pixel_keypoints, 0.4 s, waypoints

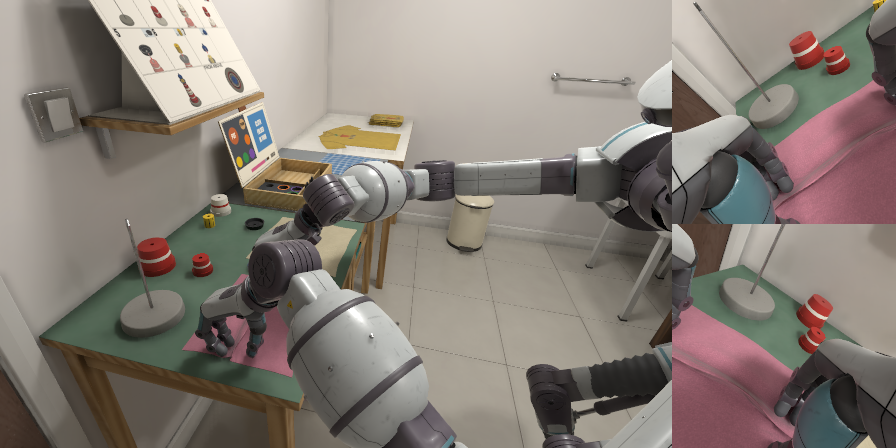R -141 137 846, -4 87 49, -97 -15 20, 29, tips 21 30 153, 30 80 155, 6 80 155. L -188 229 678, -3 87 49, 96 16 -21, 32, tips 21 -29 154, 30 -80 155, 6 -82 155. Base. Camera 1359, 3 -87 -49

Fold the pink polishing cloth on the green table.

R438523503447588505434584501t500508500i500489500m500492500 L394608504409683507393677501t501490500i500510500m500509500 B500500500
